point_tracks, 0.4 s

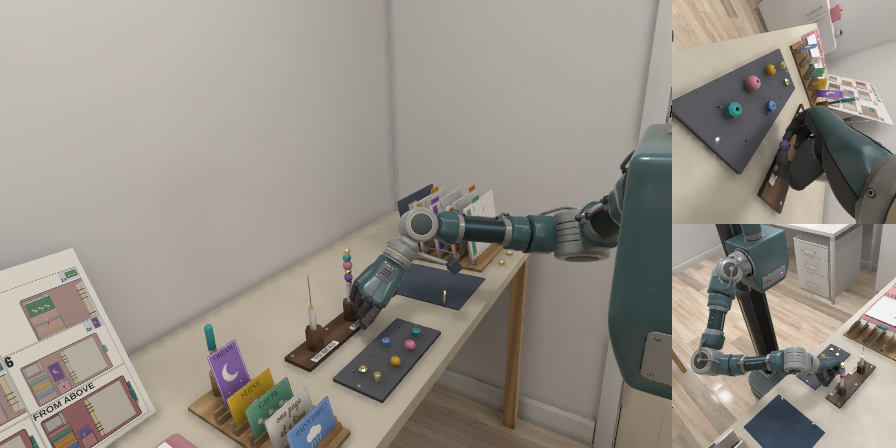R 63 200 858, -32 80 51, -49 32 -81, 5, tips 17 32 106, 19 60 108, 7 44 65, -9 41 58, -21 40 53. Base. Camera 480, -8 -94 -32
0: (388.6, 277.9, 0.797)
1: (368.5, 318.2, 0.868)
2: (363.3, 324.4, 0.848)
3: (0.017, 0.032, 0.106)
4: (0.019, 0.060, 0.108)
5: (0.007, 0.044, 0.065)
6: (-0.009, 0.041, 0.058)
7: (-0.021, 0.040, 0.053)
base: (0.000, 0.000, 0.000)

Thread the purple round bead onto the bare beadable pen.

0: (384.2, 237.8, 0.750)
1: (364.4, 284.1, 0.821)
2: (358.8, 288.8, 0.804)
3: (0.017, 0.033, 0.105)
4: (0.019, 0.057, 0.106)
5: (0.007, 0.044, 0.067)
6: (-0.010, 0.042, 0.059)
